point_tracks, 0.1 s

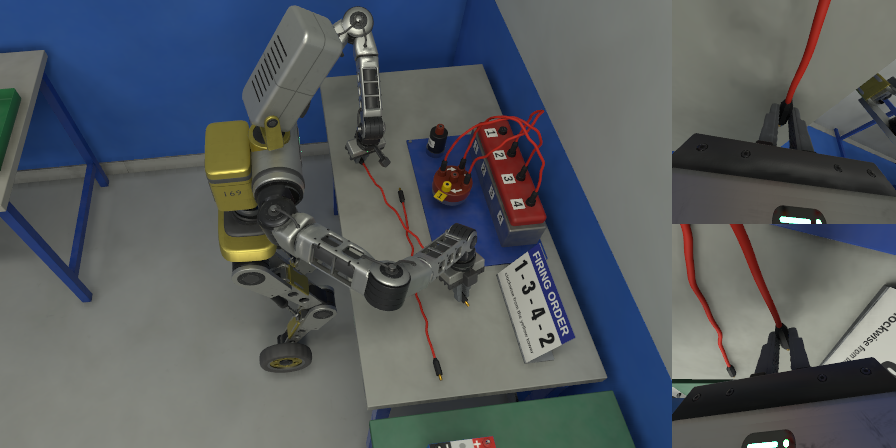R 337 189 1423, 16 74 65, 87 -41 27, 15. L 77 -209 1683, -12 29 95, -91 35 -22, 14. Base. Camera 2168, -1 -55 -84
0: (460.6, 262.2, 1.345)
1: (455.5, 296.2, 1.418)
2: (465.8, 290.4, 1.427)
10: (365.9, 140.8, 1.569)
11: (354.3, 158.9, 1.679)
12: (364.1, 155.4, 1.687)
base: (0.000, 0.000, 0.000)

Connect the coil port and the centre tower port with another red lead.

0: (463.7, 259.5, 1.326)
1: (455.8, 289.0, 1.412)
2: (462.3, 286.0, 1.417)
10: (368.2, 127.4, 1.571)
11: (360.5, 149.7, 1.678)
12: (366.4, 147.8, 1.683)
